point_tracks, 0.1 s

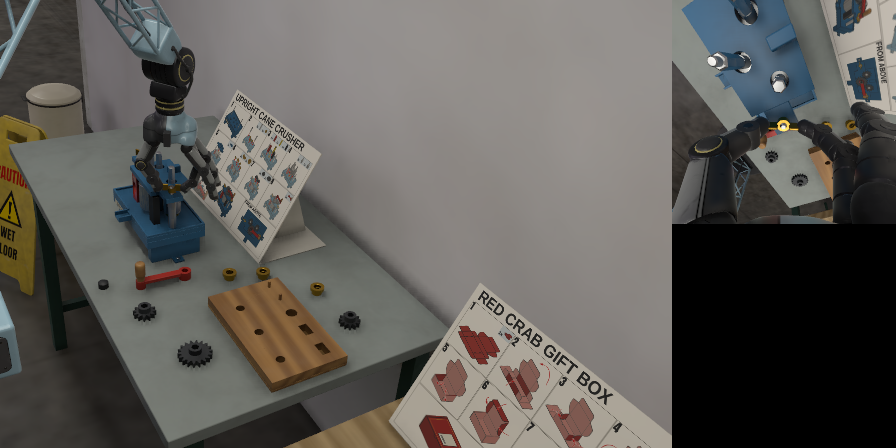R -367 -91 1591, -10 85 52, 99 4 11, 36, tips 0 -32 175, 30 96 176, 0 28 177, -30 94 176. Base. Camera 973, 10 -85 -52
0: (169.7, 133.3, 1.528)
1: (158.2, 181.6, 1.588)
2: (183.7, 182.9, 1.594)
3: (0.000, -0.032, 0.175)
4: (0.030, 0.096, 0.176)
5: (0.000, 0.028, 0.177)
6: (-0.030, 0.094, 0.176)
base: (0.000, 0.000, 0.000)

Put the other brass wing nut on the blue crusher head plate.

0: (169.5, 133.1, 1.529)
1: (161.2, 181.6, 1.590)
2: (180.5, 182.5, 1.594)
3: (0.000, -0.030, 0.175)
4: (0.030, 0.095, 0.176)
5: (0.000, 0.025, 0.177)
